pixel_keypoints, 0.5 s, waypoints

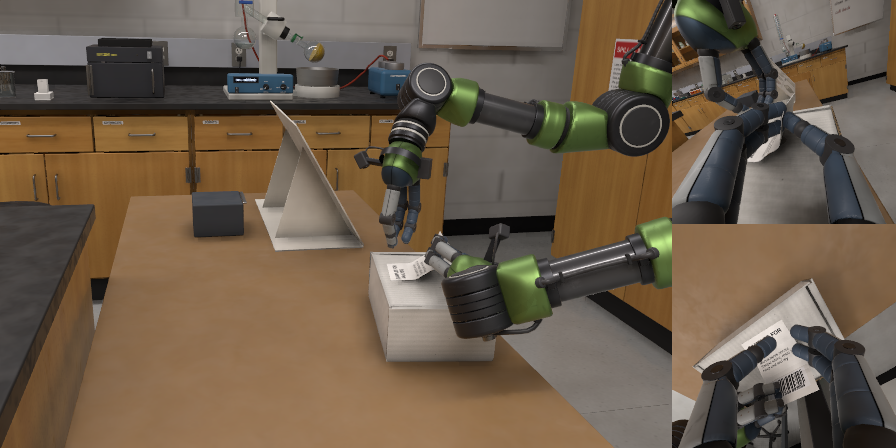R 98 18 1078, -6 95 30, 45 -25 86, 16, tips 0 -17 145, 12 15 147, -12 16 146. L 168 40 1027, -29 -33 90, 87 30 39, 0, tips 0 5 144, 12 -6 145, -12 -6 146. Base. Camera 464, 3 -96 -29

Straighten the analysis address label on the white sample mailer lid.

R565407500554520498563510502t500500500i500500499m500500500 L645584501611539500601533500t500479488i500521488m500522488 B500500500
